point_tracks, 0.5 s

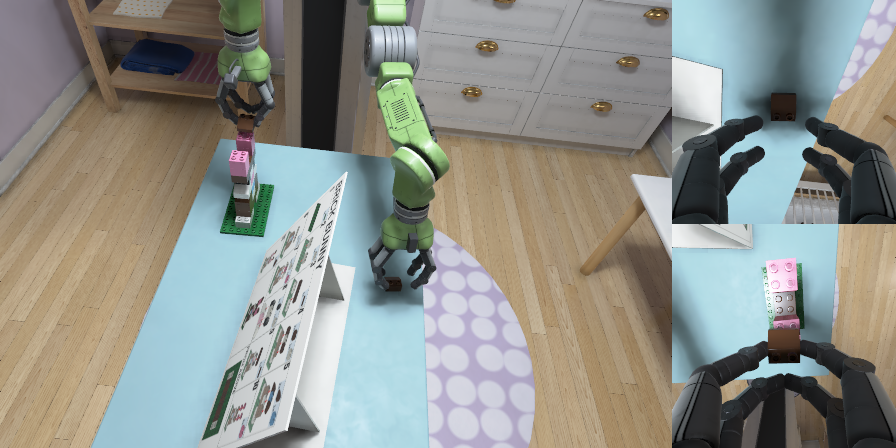R -176 -222 919, -7 65 76, -99 -14 3, 25, tips 18 -20 145, 18 21 146, -18 5 141, -18 -5 141. L 122 102 883, -5 79 61, 100 -1 9, 43, tips 18 29 147, 18 -29 147, -18 -29 147, -18 29 146. Base. Camera 1498, 7 -66 -75
0: (242.9, 58.5, 0.828)
1: (258.8, 114.8, 0.918)
2: (237.2, 111.9, 0.920)
3: (0.018, -0.020, 0.145)
4: (0.018, 0.021, 0.146)
5: (-0.018, 0.005, 0.141)
6: (-0.018, -0.005, 0.141)
10: (406.5, 226.9, 0.810)
11: (413.3, 275.3, 0.886)
12: (381.6, 275.8, 0.880)
13: (0.018, 0.029, 0.147)
14: (0.018, -0.029, 0.147)
15: (-0.018, -0.029, 0.147)
16: (-0.018, 0.029, 0.146)
base: (0.000, 0.000, 0.000)

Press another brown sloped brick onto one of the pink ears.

0: (239.3, 65.0, 0.834)
1: (252.2, 119.8, 0.924)
2: (237.8, 118.6, 0.924)
3: (0.018, 0.011, 0.130)
4: (0.018, -0.023, 0.120)
5: (-0.018, -0.021, 0.124)
6: (-0.018, 0.021, 0.124)
10: (406.5, 226.4, 0.810)
11: (413.2, 274.8, 0.886)
12: (381.7, 275.3, 0.880)
15: (-0.018, -0.028, 0.146)
16: (-0.018, 0.028, 0.146)
